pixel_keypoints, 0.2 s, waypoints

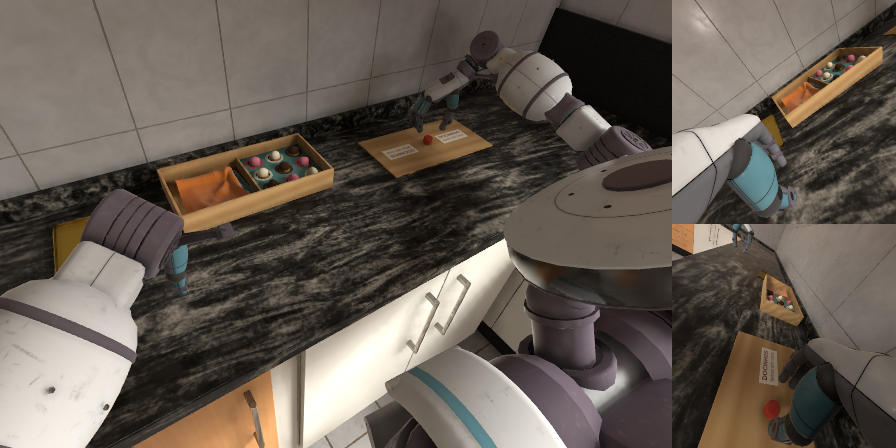R 299 -310 1188, -8 72 69, -99 5 -16, 58, tips 21 19 153, 34 97 155, 9 97 155. L -283 89 671, -7 71 70, 47 64 -61, 21, tips 21 -29 153, 22 -87 155, 8 -54 93. Base. Camera 662, 7 -72 -70

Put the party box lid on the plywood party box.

R603304512603358510583358512t500500500i500500500m500499500 L323502501343588498337560503t500500500i500500500m500500500 B500500500
